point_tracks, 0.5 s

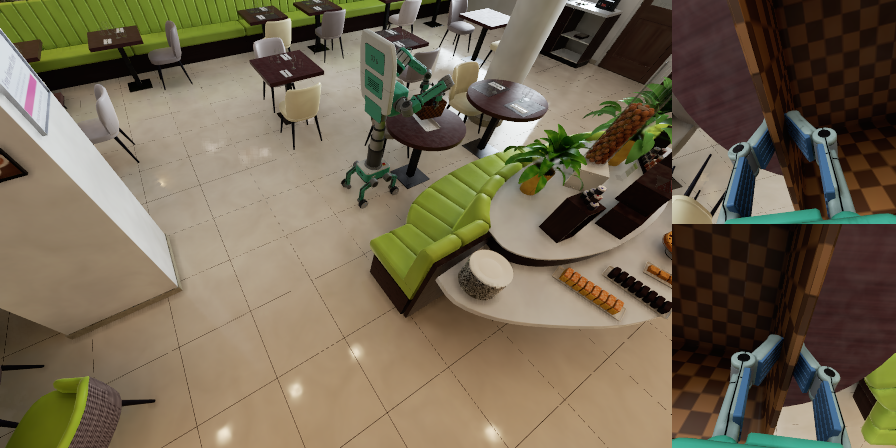R 965 -1143 2753, -3 61 79, 36 74 -57, 6. L 884 -1315 2883, -3 61 79, 36 74 -57, 6. Base. Camera 2427, 2 -61 -79
0: (437.0, 94.8, 2.658)
1: (432.4, 106.0, 2.760)
2: (433.9, 107.4, 2.746)
10: (424.1, 83.5, 2.788)
11: (421.5, 95.9, 2.875)
12: (420.2, 94.7, 2.890)
base: (0.000, 0.000, 0.000)

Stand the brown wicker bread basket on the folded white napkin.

0: (435.9, 102.0, 2.725)
1: (431.8, 112.9, 2.825)
2: (432.9, 113.9, 2.813)
10: (423.9, 90.7, 2.855)
11: (421.3, 102.4, 2.944)
12: (420.3, 101.4, 2.956)
